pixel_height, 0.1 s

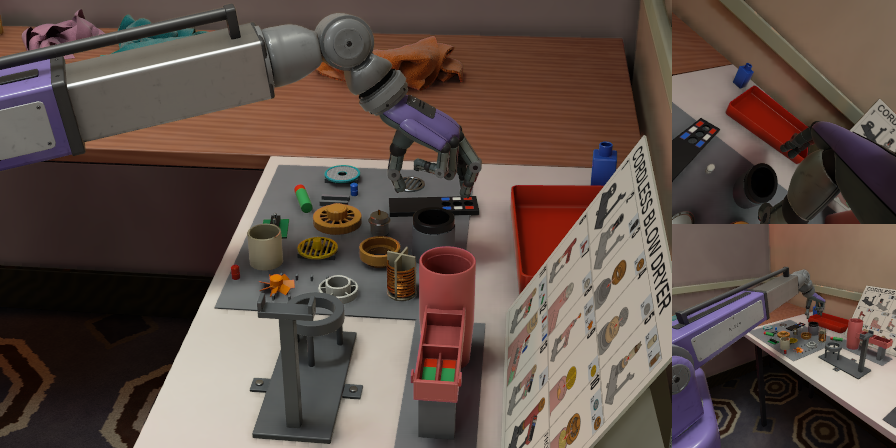R 104 683 1315, 0 100 0, 99 0 -16, 71, tips 15 5 122, 24 90 123, 6 91 123, -9 32 78, -18 32 70. Base. Camera 795, -2 49 87, 100 4 0

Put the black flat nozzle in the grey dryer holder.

R433182110501499500501t500500500i500500500m500500500r500499499l500500500 B500500500
